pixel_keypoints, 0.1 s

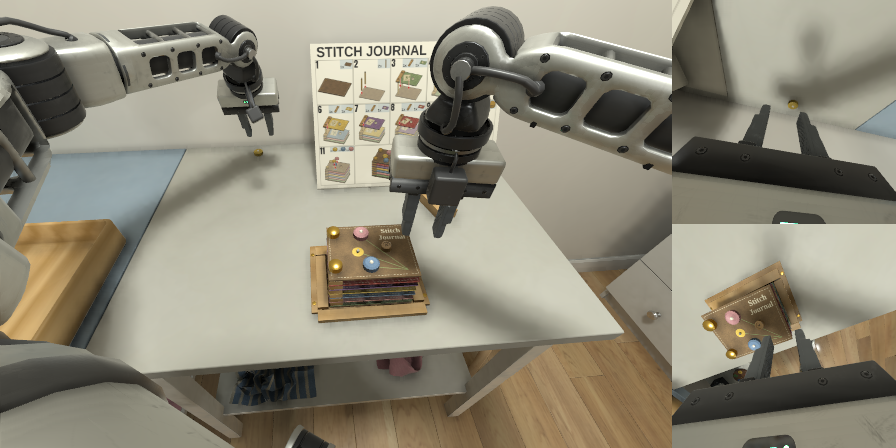R 118 2 397, 0 69 72, 99 7 -7, 31. L -175 -216 669, -3 38 92, -99 8 -7, 38. Base. Head 25 46. Camera 439, 0 -70 -72

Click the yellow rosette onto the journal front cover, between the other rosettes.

R668411442610525454650530453 L403310560405362557429360557 B500500500
